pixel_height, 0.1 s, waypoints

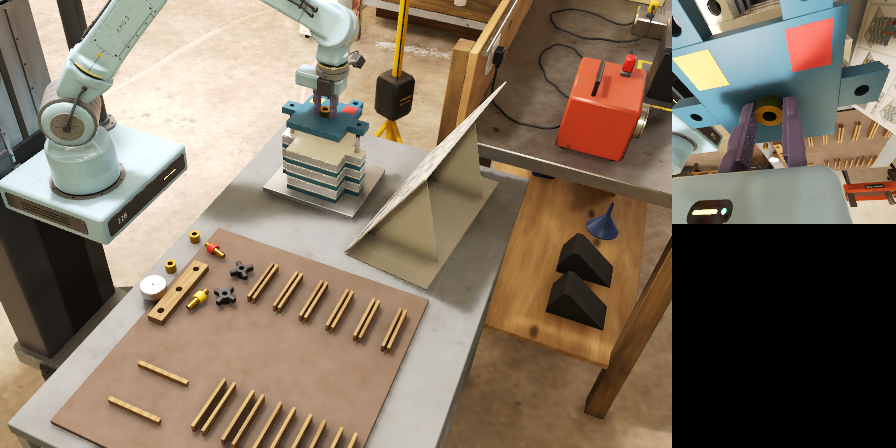R 19 750 1210, 0 100 0, 91 0 -41, 25. Base. Camera 962, 3 66 75, 100 -4 0

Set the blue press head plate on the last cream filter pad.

R330109215500500499475 B500500500
